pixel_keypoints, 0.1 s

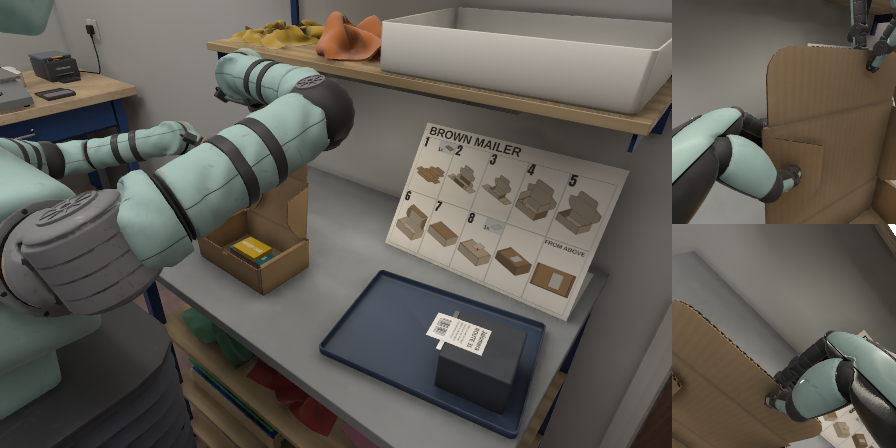R -107 -155 953, 0 85 52, 70 -38 61, 0, tips 12 32 104, 17 41 105, 5 42 105. L -191 -102 1047, 56 81 -14, -76 45 -47, 5, tips 14 -34 101, 17 -50 103, 3 -53 103. Base. Camera 1415, -1 -85 -52

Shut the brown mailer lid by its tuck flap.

R445304500443391498454386502t505526486i499482491m499490494 L393375501416437502422434501t501488495i500510496m500504498 B500500500
